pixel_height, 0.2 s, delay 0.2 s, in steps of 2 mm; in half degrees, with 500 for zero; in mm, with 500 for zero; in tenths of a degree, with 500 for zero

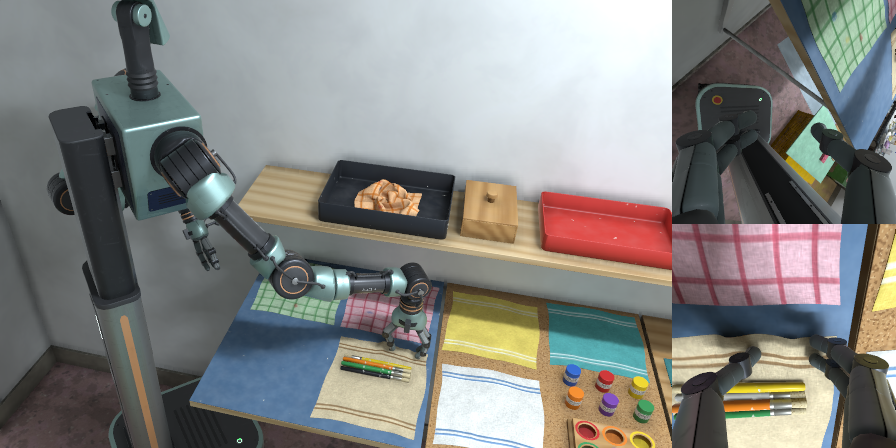R 211 1175 1132, -1 100 0, 97 1 -23, 53, tips 0 -34 146, 12 36 147, -12 36 147. L -351 1142 1436, 39 83 -40, 42 -55 -72, 59, tips 0 39 146, 12 -38 146, -12 -38 146. Base. Camera 1975, 1 56 83, 100 -2 0

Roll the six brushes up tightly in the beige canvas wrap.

R405343408500500500559t500469500i500528500m500528500 L212264417500500500501t500500500i500500500m500500500 B500500500
